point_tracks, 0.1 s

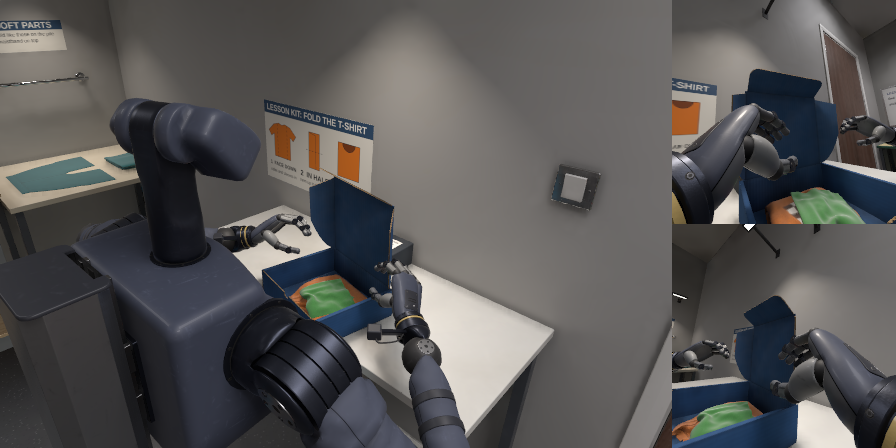R 93 126 1008, -44 -9 89, 32 -95 6, 36, tips 15 21 124, 21 72 125, 4 72 125, -12 73 121, -27 75 109. L -94 45 1173, 85 47 -23, -46 88 7, 36, tips 15 -21 124, 21 -72 125, 4 -72 125, -12 -73 122, -28 -75 109. Base. Camera 1549, 1 -90 -44
0: (408.1, 291.4, 0.901)
1: (372.7, 291.3, 1.006)
2: (380.5, 267.5, 1.010)
3: (0.015, 0.021, 0.124)
4: (0.021, 0.072, 0.125)
5: (0.004, 0.072, 0.125)
6: (-0.012, 0.073, 0.121)
7: (-0.027, 0.075, 0.109)
10: (261.5, 218.6, 1.200)
11: (294.2, 249.5, 1.175)
12: (304.0, 230.7, 1.171)
13: (0.015, -0.021, 0.124)
14: (0.021, -0.072, 0.125)
15: (0.004, -0.072, 0.125)
16: (-0.012, -0.073, 0.122)
17: (-0.028, -0.075, 0.109)
base: (0.000, 0.000, 0.000)

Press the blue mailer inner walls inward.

0: (403.1, 286.8, 0.903)
1: (368.9, 291.5, 1.007)
2: (375.1, 266.4, 1.013)
4: (0.021, 0.073, 0.125)
5: (0.004, 0.073, 0.125)
6: (-0.012, 0.073, 0.122)
10: (261.8, 215.2, 1.206)
11: (292.2, 248.4, 1.183)
12: (303.1, 230.0, 1.175)
14: (0.021, -0.073, 0.125)
